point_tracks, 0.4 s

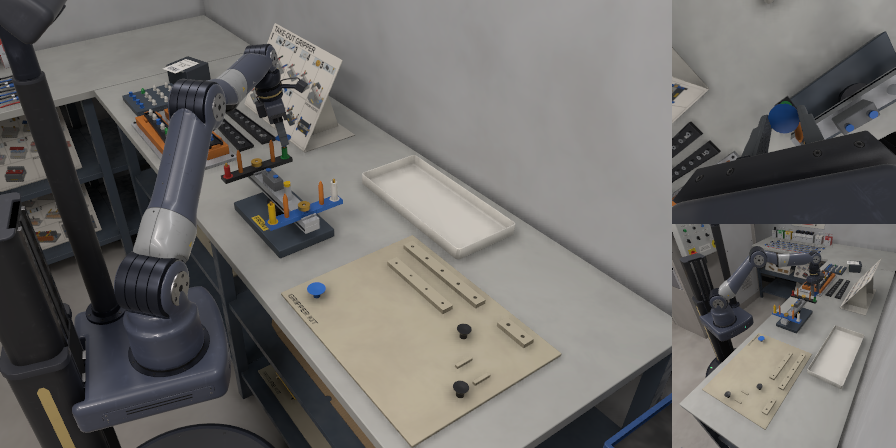R -142 -233 1676, 19 77 61, 22 57 -79, 39. Camera 972, -3 -81 -59
0: (270.3, 95.7, 1.603)
1: (280.2, 130.7, 1.700)
2: (283.6, 141.0, 1.653)

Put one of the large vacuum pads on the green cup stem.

0: (270.3, 97.7, 1.606)
1: (280.4, 133.3, 1.699)
2: (283.3, 142.0, 1.659)
